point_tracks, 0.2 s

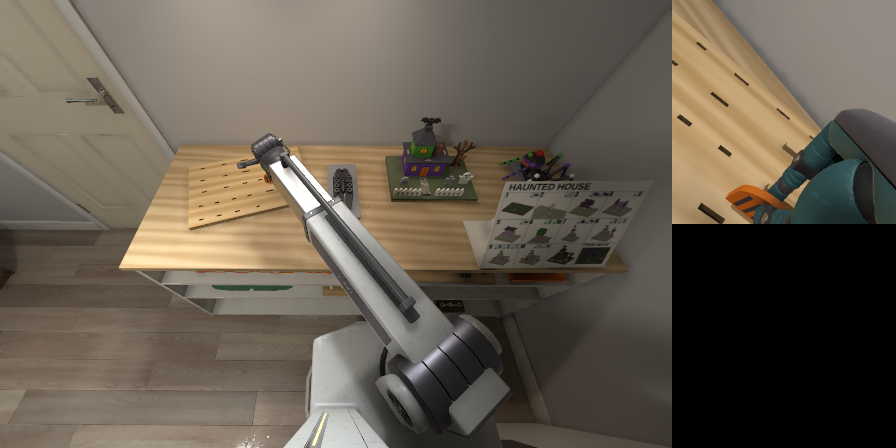R -241 -187 933, -1 54 84, -29 -81 51, 0, tips 20 37 123, 20 54 121, 5 29 74, -8 26 70, -18 29 63. Base. Head 0 57. Camera 799, 0 -54 -84
0: (261.9, 146.2, 0.832)
1: (270.0, 174.0, 0.928)
2: (269.2, 170.2, 0.938)
3: (0.020, 0.037, 0.123)
4: (0.020, 0.054, 0.121)
5: (0.005, 0.029, 0.074)
6: (-0.008, 0.026, 0.070)
7: (-0.018, 0.029, 0.063)
base: (0.000, 0.000, 0.000)
head: (0.000, 1.000)

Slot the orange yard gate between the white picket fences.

0: (276.8, 142.6, 0.823)
1: (283.4, 171.1, 0.919)
2: (282.5, 167.2, 0.929)
3: (0.022, 0.047, 0.120)
4: (0.020, 0.045, 0.118)
6: (-0.008, 0.026, 0.068)
7: (-0.016, 0.029, 0.065)
